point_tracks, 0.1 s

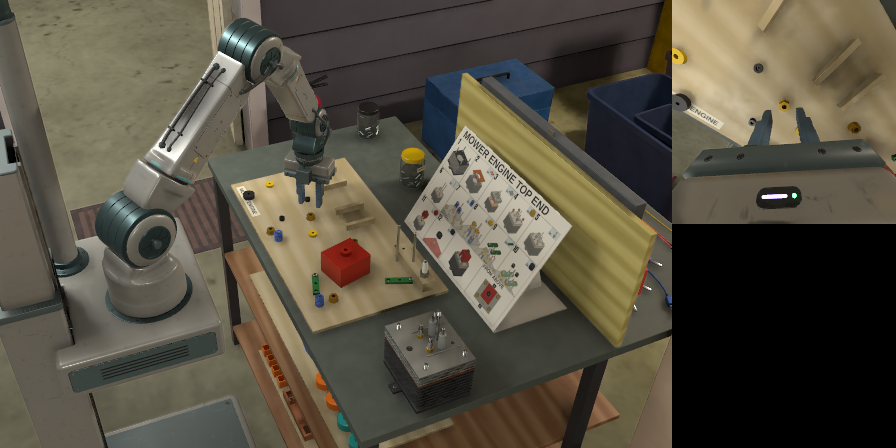R -62 -58 1916, 0 78 63, 94 21 -27, 34. Base. Camera 1926, 0 -78 -62
0: (308.4, 157.6, 1.841)
1: (299.1, 196.8, 1.923)
2: (319.9, 201.4, 1.909)
base: (0.000, 0.000, 0.000)

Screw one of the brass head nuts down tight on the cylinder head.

0: (308.4, 158.9, 1.843)
1: (299.1, 197.9, 1.925)
2: (319.9, 202.5, 1.911)
